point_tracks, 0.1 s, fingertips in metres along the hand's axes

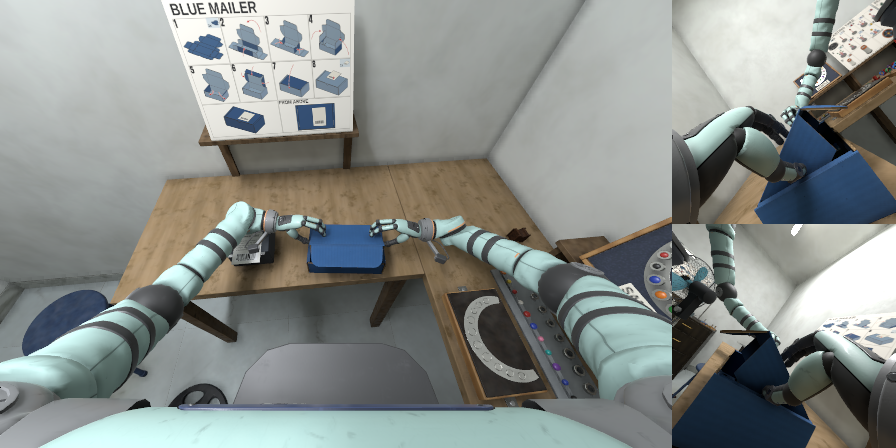R 120 42 672, -79 42 45, -61 -60 -51, 41, tips 13 14 104, 17 67 105, 3 68 105. L -57 38 672, 69 52 50, -72 49 49, 41, tips 13 -12 104, 18 -67 105, 3 -65 105. Base. Head 0 52. Camera 661, 0 -59 -81
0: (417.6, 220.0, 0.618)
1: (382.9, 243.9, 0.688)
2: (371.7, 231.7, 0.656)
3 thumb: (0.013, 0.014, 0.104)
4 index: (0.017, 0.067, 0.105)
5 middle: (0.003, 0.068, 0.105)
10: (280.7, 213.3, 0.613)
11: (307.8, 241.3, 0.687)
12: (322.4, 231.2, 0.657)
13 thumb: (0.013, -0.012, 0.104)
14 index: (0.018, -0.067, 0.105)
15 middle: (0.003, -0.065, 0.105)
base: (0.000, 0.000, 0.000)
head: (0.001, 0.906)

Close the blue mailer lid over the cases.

0: (419.2, 220.3, 0.618)
1: (385.2, 245.2, 0.689)
2: (372.3, 231.0, 0.654)
3 thumb: (0.012, 0.004, 0.104)
4 index: (0.018, 0.071, 0.105)
5 middle: (0.003, 0.072, 0.105)
10: (281.0, 213.4, 0.613)
11: (308.1, 241.3, 0.687)
12: (322.4, 231.6, 0.659)
13 thumb: (0.012, -0.013, 0.104)
14 index: (0.018, -0.064, 0.105)
15 middle: (0.003, -0.065, 0.104)
